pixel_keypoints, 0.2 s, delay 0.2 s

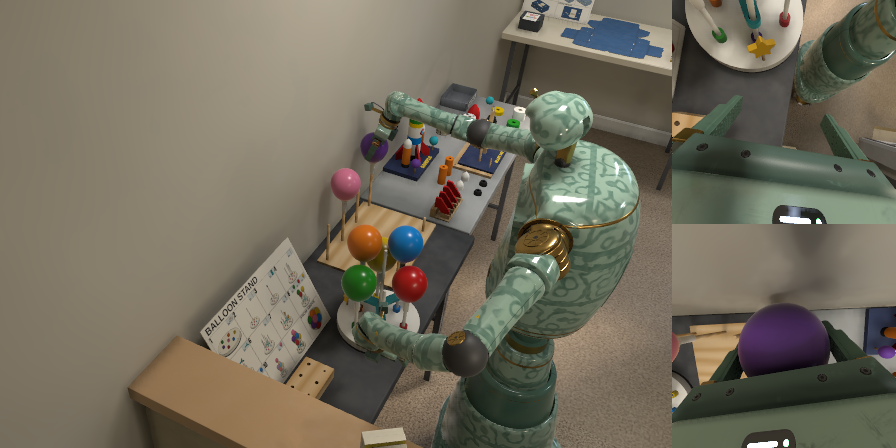R 127 -261 2328, -38 65 66, 30 -59 75, 96. L 127 340 1755, 21 42 88, 87 33 -36, 110. Base. Camera 1497, 4 -78 -62

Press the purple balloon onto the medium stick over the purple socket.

R553336475534388476539365474 L540672500 B500500500
